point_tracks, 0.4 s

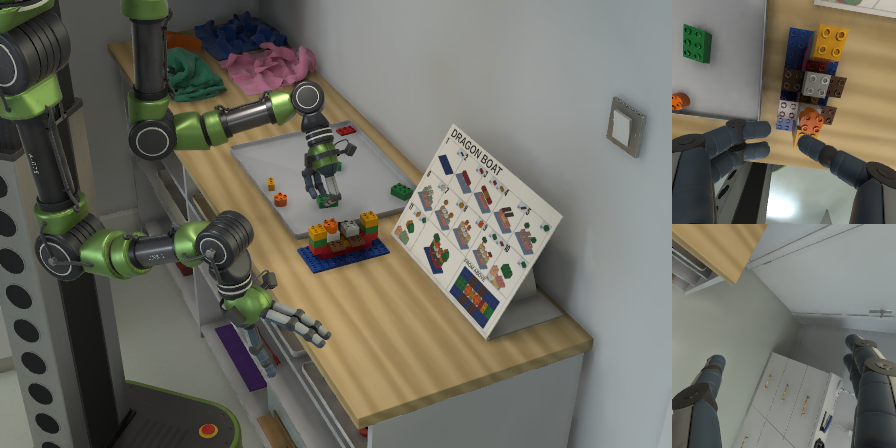R -71 220 1696, 68 72 11, 61 -47 -64, 126, tips 0 -75 146, 12 74 147, -12 74 147. L -30 -50 2249, -1 83 56, 46 50 -73, 26, tips 0 22 129, 12 -21 130, -12 -21 130. Base. Camera 2106, 0 -83 -56
0: (244.1, 301.9, 1.683)
1: (268.7, 368.5, 1.743)
2: (318.5, 335.3, 1.649)
3: (0.000, -0.075, 0.146)
4: (0.012, 0.074, 0.147)
5: (-0.012, 0.074, 0.147)
10: (321.9, 154.5, 2.182)
11: (326.3, 205.6, 2.233)
12: (317.2, 195.7, 2.266)
13: (0.000, 0.022, 0.129)
14: (0.012, -0.021, 0.130)
15: (-0.012, -0.021, 0.130)
base: (0.000, 0.000, 0.000)

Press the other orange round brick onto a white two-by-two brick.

0: (243.9, 301.7, 1.683)
1: (268.5, 368.5, 1.743)
2: (318.3, 335.1, 1.649)
10: (290.1, 133.9, 2.294)
11: (297.9, 182.3, 2.347)
12: (284.8, 175.1, 2.374)
14: (0.012, -0.020, 0.130)
15: (-0.012, -0.022, 0.131)
